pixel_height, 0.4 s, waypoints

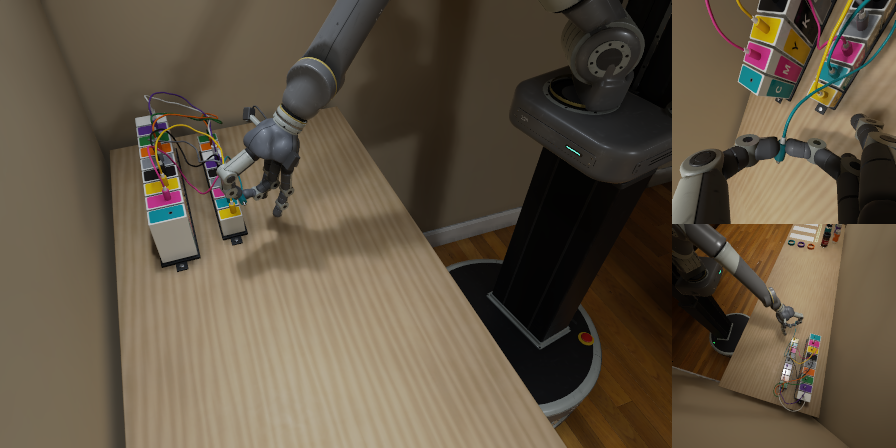R -194 657 746, -57 79 -25, 57 59 57, 5, tips 0 -17 157, 30 96 176, 0 11 159, -30 95 176. Base. Camera 813, 0 70 71, 100 0 0

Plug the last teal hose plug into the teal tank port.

R218180193529492546495t500520488i500500500m500469477r500500500 B500500500
